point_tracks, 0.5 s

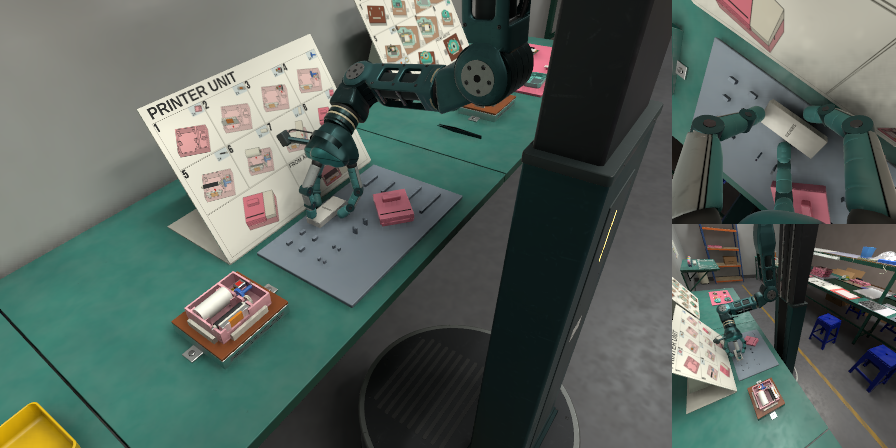R -23 -32 948, -14 92 38, 60 -22 77, 53, tips 0 -34 152, 30 17 152, -30 17 152. Base. Camera 590, -7 -78 -62
0: (331.6, 145.3, 0.902)
1: (310.8, 210.2, 0.920)
2: (334.3, 202.7, 0.975)
3: (0.000, -0.034, 0.152)
4: (0.030, 0.017, 0.152)
5: (-0.030, 0.017, 0.152)
base: (0.000, 0.000, 0.000)

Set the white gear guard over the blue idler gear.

0: (331.6, 145.8, 0.903)
1: (312.9, 210.0, 0.925)
2: (332.6, 203.7, 0.972)
3: (0.000, -0.035, 0.153)
4: (0.022, 0.012, 0.152)
5: (-0.022, 0.013, 0.152)
